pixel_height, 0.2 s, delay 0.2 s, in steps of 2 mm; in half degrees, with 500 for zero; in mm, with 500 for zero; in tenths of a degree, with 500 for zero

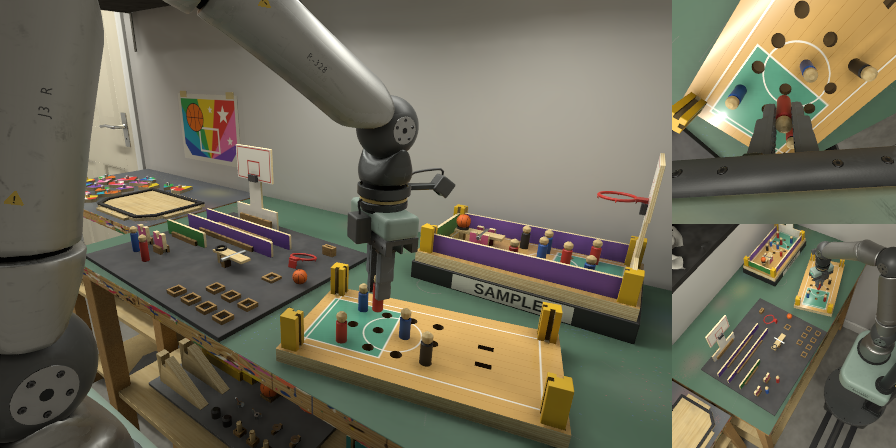R 63 278 524, 0 100 1, 37 1 -93, 15. Base. Camera 1221, 0 33 94, 100 -1 0

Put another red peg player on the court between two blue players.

R378290468500500500485
